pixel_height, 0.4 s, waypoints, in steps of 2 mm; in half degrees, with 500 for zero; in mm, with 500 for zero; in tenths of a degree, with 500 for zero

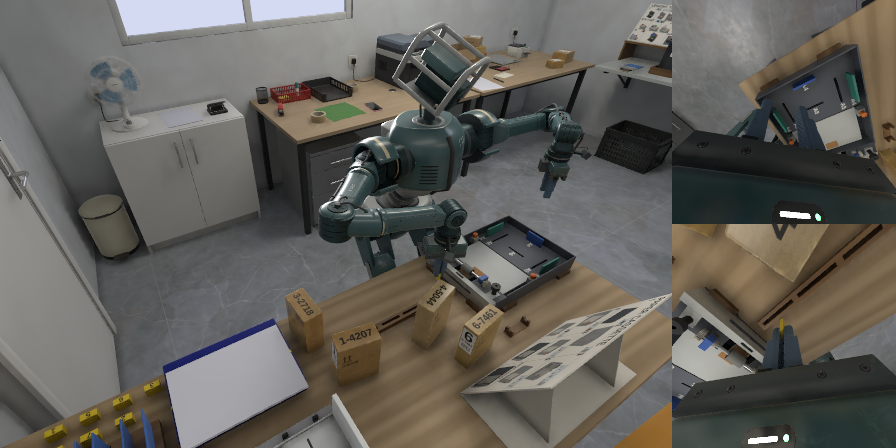R 284 770 772, -1 100 0, -100 -1 -6, 4. L 691 682 1057, 1 100 0, -20 0 -98, 35. Base. Camera 1673, -1 61 79, 100 2 0

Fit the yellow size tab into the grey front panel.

R459261450500453499496 L545190495 B500500500
